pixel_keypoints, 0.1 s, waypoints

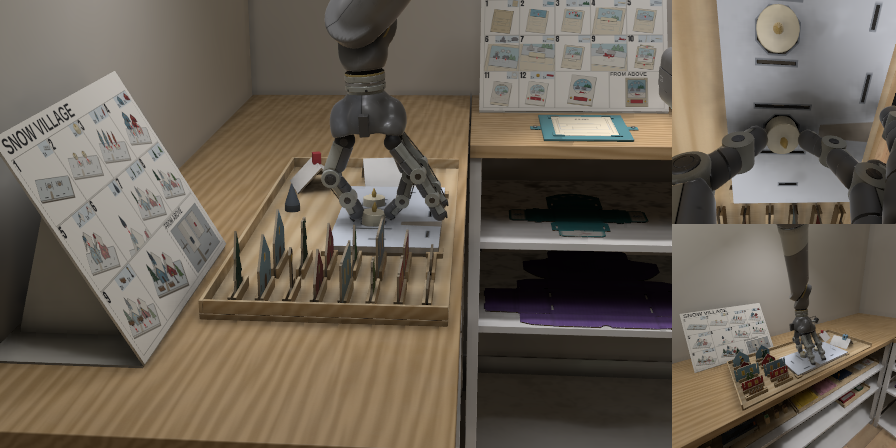R 58 -28 1653, 8 95 30, 99 -4 -14, 29, tips 0 -28 175, 30 99 175, 0 24 178, -30 99 175. Base. Camera 531, -2 -95 -31

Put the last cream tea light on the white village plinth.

R531358501526475500548473501t500510497i500500500m500486495r500500500 B501500500
